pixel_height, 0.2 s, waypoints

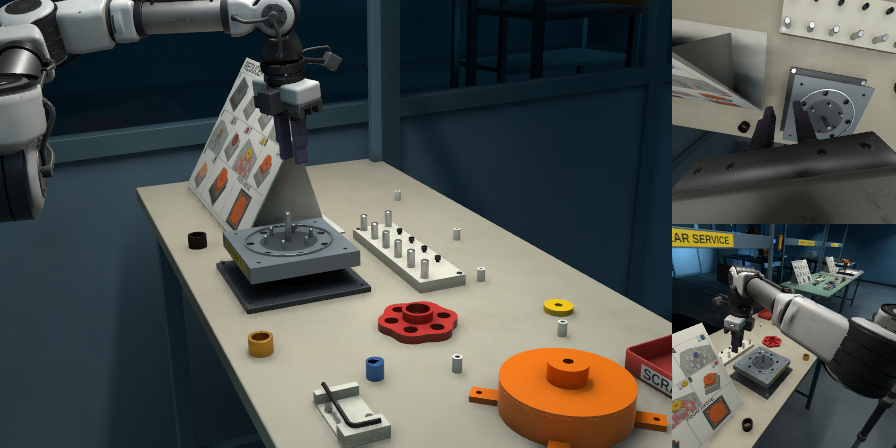R -76 316 1251, 6 99 11, 68 4 -73, 25. Base. Camera 490, -1 33 94, 100 3 0

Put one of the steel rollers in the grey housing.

R322168147503489496500 B500500500
